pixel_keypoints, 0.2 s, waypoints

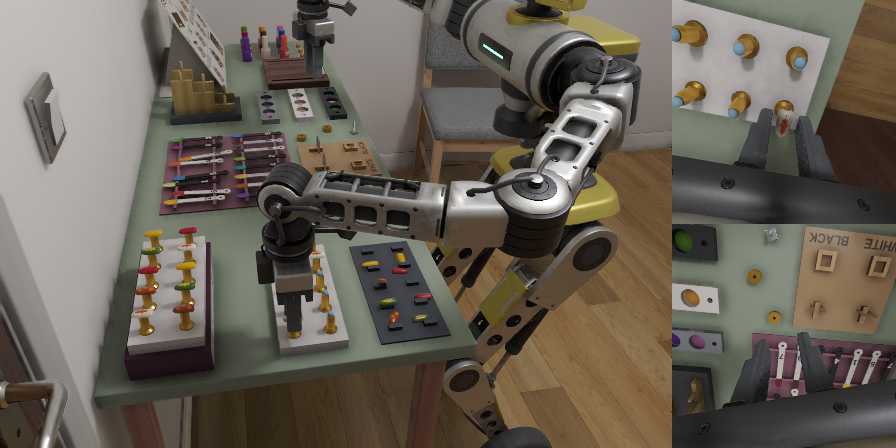R -51 -352 1296, -1 82 57, 49 50 -71, 27. L -63 133 820, 0 82 57, 18 56 -81, 24. Base. Camera 636, 1 -82 -57

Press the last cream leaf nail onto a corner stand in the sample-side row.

R476190500472265500482275500 L453536499458649499455618499 B500500500
